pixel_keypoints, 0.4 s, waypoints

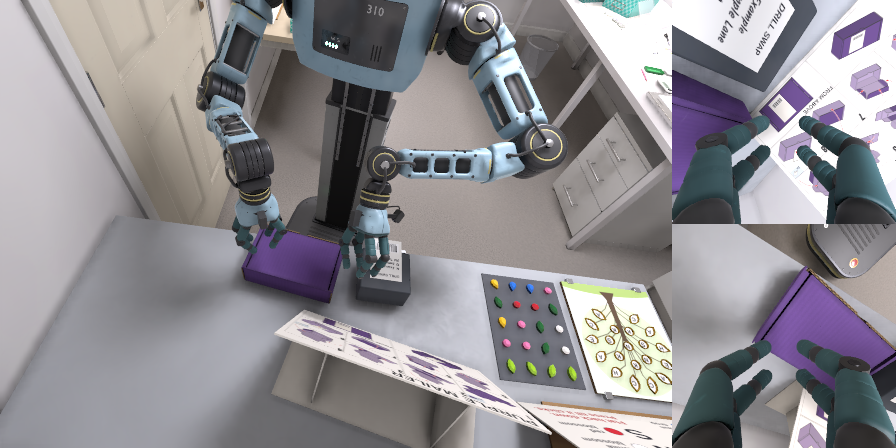R -167 35 777, -8 68 73, 91 -25 32, 25, tips 18 -21 131, 19 21 131, -19 21 131, -19 -21 131. L 52 90 742, -17 95 25, 56 30 -77, 30, tips 19 23 131, 19 -23 131, -19 -23 131, -19 23 131. Base. Camera 1582, 10 -58 -81

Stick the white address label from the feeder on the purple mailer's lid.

R417468486414529491431523486i500501500m500500501r500500500 L557466576550547518539543537t500499500i500500501m500500501r500500500 B500500500
